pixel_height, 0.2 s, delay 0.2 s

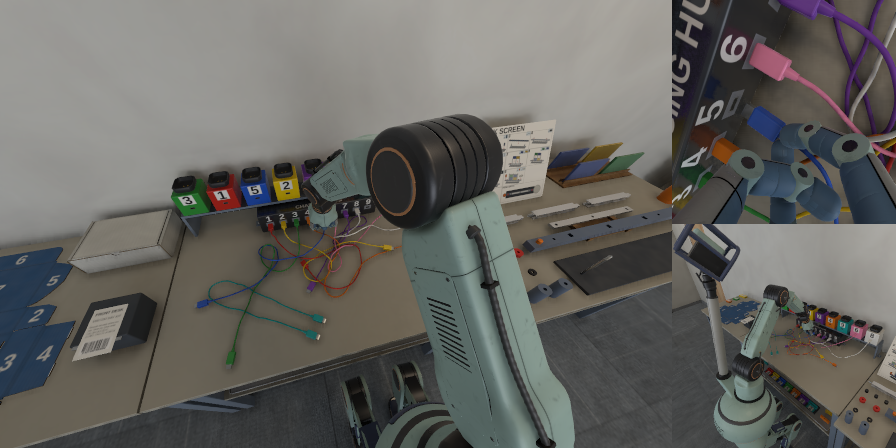R -44 593 523, -3 94 34, 17 34 -92, 12, tips 0 28 102, 6 2 144, -7 3 144. Base. Camera 644, 0 75 66, 100 0 0

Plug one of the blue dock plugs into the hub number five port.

R322220052502495500488t500500500i491499495m507499496 B500500500
